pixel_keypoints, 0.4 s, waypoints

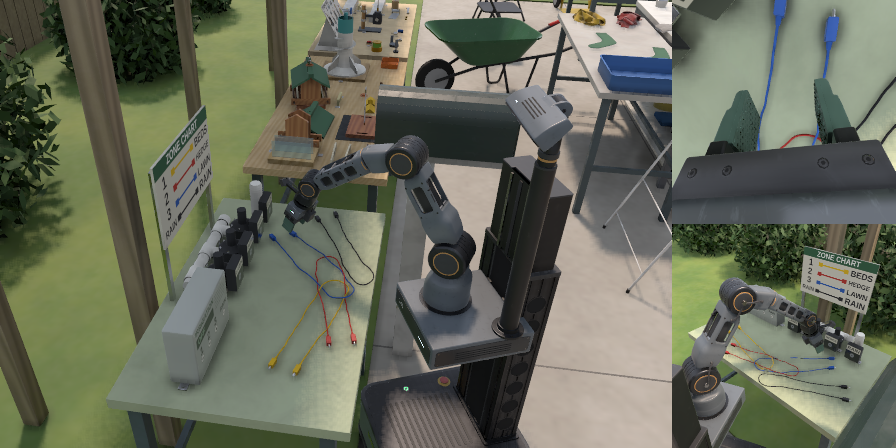R -137 -5 2017, -34 62 71, 59 -44 67, 54. Base. Camera 2061, 2 -83 -56

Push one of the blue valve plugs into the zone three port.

R457470527437508530454494527 B500500500
